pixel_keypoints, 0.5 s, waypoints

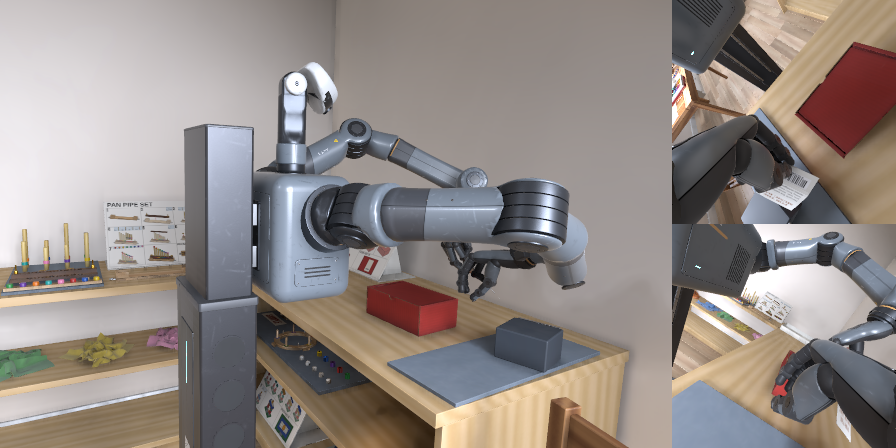R 310 155 1046, -37 88 30, -52 -46 72, 14, tips 17 31 124, 25 62 124, 6 62 125, -13 40 66. L 345 109 1210, 40 90 18, 82 -43 38, 0, tips 16 -44 121, 24 -53 125, 6 -54 125, -14 -43 56. Base. Camera 1216, 3 -99 -13

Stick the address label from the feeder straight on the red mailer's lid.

R656531500638606498625591503t500500500i500500500m500500500r500499501 L600503487607551525604558523t507469482i498521490m500518489r500500500 B500500500
